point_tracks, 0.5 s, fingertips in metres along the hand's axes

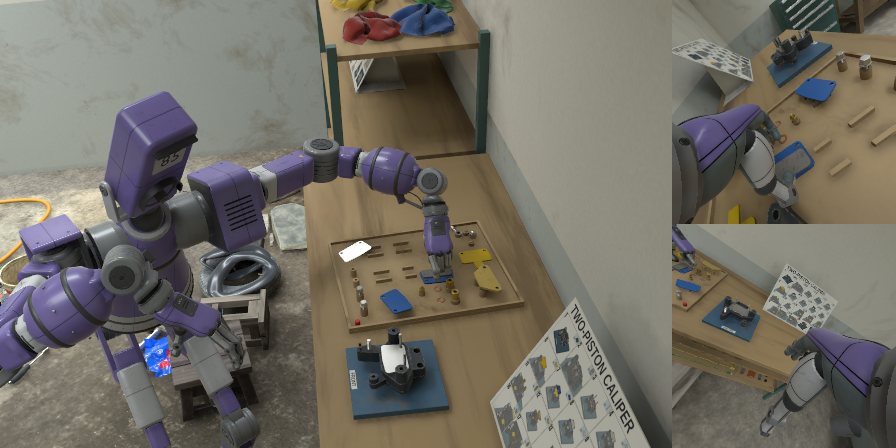R -229 229 1359, 8 83 56, 99 1 -16, 96, tips 15 -12 123, 21 106 124, 4 106 125, -13 107 122. L 243 117 1895, 7 83 56, -6 -55 83, 35, tips 15 -13 110, 15 -81 112, 6 -44 74, -10 -40 66. Base. Camera 2014, -7 -83 -55
0: (194.2, 299.6, 1.292)
1: (175.5, 350.2, 1.368)
2: (237.9, 352.9, 1.350)
3 thumb: (0.015, -0.012, 0.123)
4 index: (0.021, 0.106, 0.124)
5 middle: (0.004, 0.106, 0.125)
6 ring: (-0.013, 0.107, 0.122)
10: (432.6, 230.4, 1.828)
11: (430.9, 263.5, 1.918)
12: (434.5, 276.8, 1.872)
13 thumb: (0.015, -0.013, 0.110)
14 index: (0.015, -0.081, 0.112)
15 middle: (0.006, -0.044, 0.074)
16 ring: (-0.010, -0.040, 0.066)
base: (0.000, 0.000, 0.000)

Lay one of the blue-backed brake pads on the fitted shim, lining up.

0: (194.3, 299.8, 1.292)
1: (175.6, 350.3, 1.368)
2: (238.0, 353.0, 1.350)
10: (433.5, 232.0, 1.835)
11: (431.6, 264.6, 1.925)
12: (435.7, 277.9, 1.880)
15 middle: (0.007, -0.044, 0.074)
